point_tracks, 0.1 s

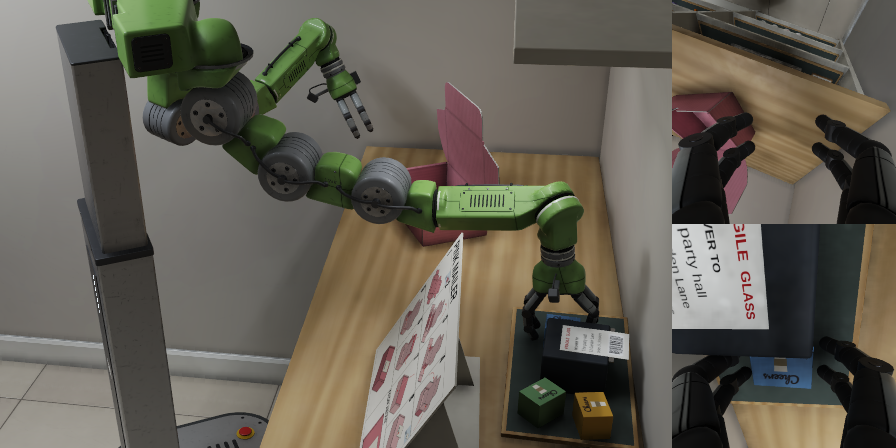R 418 194 1761, 15 88 45, -95 0 31, 79, tips 18 -48 146, 18 48 147, -18 48 146, -18 -48 146. L 64 -245 2408, 44 87 21, -3 -22 97, 70, tips 18 43 147, 18 -43 147, -18 -43 147, -18 43 147. Base. Camera 1931, -3 -88 -48
0: (557.7, 272.2, 1.706)
1: (588.1, 328.7, 1.745)
2: (533.2, 326.8, 1.776)
3: (0.018, -0.048, 0.146)
4: (0.018, 0.048, 0.147)
5: (-0.018, 0.048, 0.146)
6: (-0.018, -0.048, 0.146)
10: (339.7, 83.6, 2.382)
11: (359.3, 124.3, 2.452)
12: (361.4, 128.6, 2.365)
13: (0.018, 0.043, 0.147)
14: (0.018, -0.043, 0.147)
15: (-0.018, -0.043, 0.147)
16: (-0.018, 0.043, 0.147)
base: (0.000, 0.000, 0.000)

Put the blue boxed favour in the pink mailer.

0: (557.7, 272.2, 1.706)
1: (585.2, 328.6, 1.747)
2: (536.1, 326.9, 1.774)
3: (0.018, -0.042, 0.146)
4: (0.018, 0.043, 0.147)
5: (-0.018, 0.043, 0.146)
6: (-0.018, -0.043, 0.146)
10: (339.7, 83.6, 2.383)
11: (359.3, 124.3, 2.452)
12: (361.5, 128.7, 2.365)
13: (0.018, 0.043, 0.146)
15: (-0.018, -0.042, 0.147)
16: (-0.018, 0.042, 0.146)
